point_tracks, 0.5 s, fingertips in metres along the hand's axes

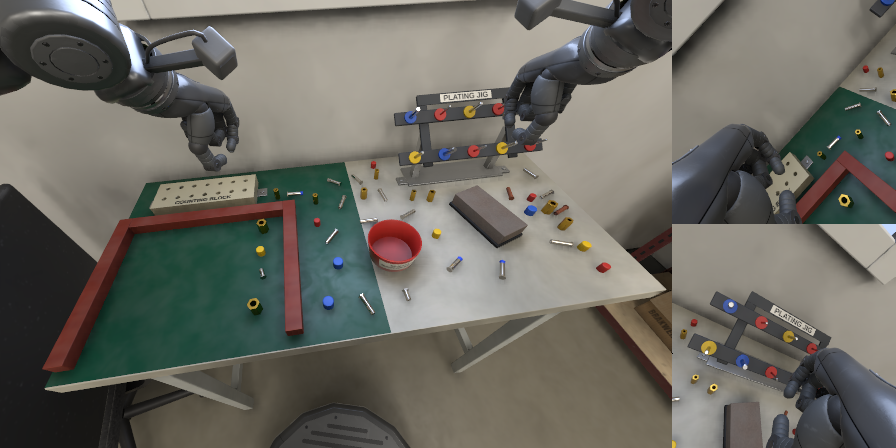R 266 -135 393, 2 64 76, 11 -76 64, 9, tips 17 30 106, 18 64 108, 6 44 74, -10 40 66, -21 39 60. L -169 -100 402, 2 65 76, -12 76 -64, 9, tips 17 -30 107, 18 -64 108, 6 -43 74, -10 -41 66, -21 -39 60. Base. Camera 406, -2 -64 -76
0: (562.9, 40.1, 0.301)
1: (514.2, 139.3, 0.384)
2: (508.0, 128.7, 0.403)
3 thumb: (0.017, 0.030, 0.106)
4 index: (0.018, 0.064, 0.108)
5 middle: (0.006, 0.044, 0.074)
6 ring: (-0.010, 0.040, 0.066)
7 little: (-0.021, 0.039, 0.060)
10: (192.1, 74.1, 0.311)
11: (222.5, 163.8, 0.393)
12: (229.6, 152.7, 0.412)
13 thumb: (0.017, -0.030, 0.107)
14 index: (0.018, -0.064, 0.108)
15 middle: (0.006, -0.043, 0.074)
16 ring: (-0.010, -0.041, 0.066)
17 little: (-0.021, -0.039, 0.060)
base: (0.000, 0.000, 0.000)

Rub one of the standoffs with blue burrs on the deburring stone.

0: (545.8, 78.6, 0.313)
1: (504.1, 167.2, 0.394)
2: (494.8, 155.3, 0.414)
3 thumb: (0.017, 0.029, 0.106)
4 index: (0.018, 0.065, 0.108)
5 middle: (0.006, 0.043, 0.074)
6 ring: (-0.009, 0.040, 0.066)
7 little: (-0.020, 0.039, 0.060)
10: (207.5, 74.6, 0.326)
11: (249.5, 159.8, 0.405)
12: (255.7, 147.8, 0.425)
13 thumb: (0.017, -0.028, 0.107)
14 index: (0.017, -0.066, 0.108)
